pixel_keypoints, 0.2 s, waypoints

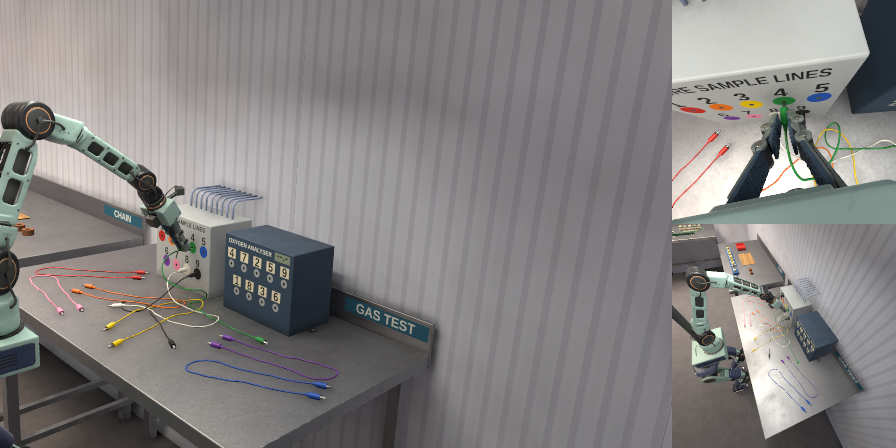R -484 64 1931, 24 69 69, 85 19 -49, 13. Base. Camera 741, 8 -97 -24

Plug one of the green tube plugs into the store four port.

R335488507348526506353528509 B500500500
